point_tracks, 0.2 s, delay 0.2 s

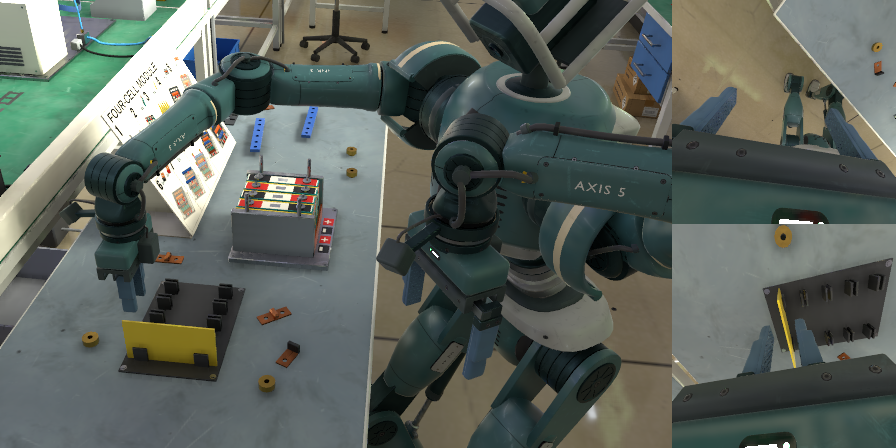R -310 111 1036, -4 83 56, 8 -55 83, 28. L 112 111 719, -4 82 57, -43 -53 73, 110. Base. Camera 824, 4 -82 -57
0: (122.4, 230.8, 0.969)
1: (127.7, 305.4, 1.016)
2: (138.1, 285.2, 1.056)
10: (456.7, 235.3, 0.651)
11: (409.3, 290.2, 0.767)
12: (476.2, 368.5, 0.672)
base: (0.000, 0.000, 0.000)

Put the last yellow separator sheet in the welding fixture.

0: (121.8, 237.3, 0.982)
1: (127.0, 310.6, 1.029)
2: (137.5, 290.5, 1.069)
10: (456.7, 235.4, 0.651)
11: (409.3, 290.4, 0.767)
12: (476.2, 368.7, 0.672)
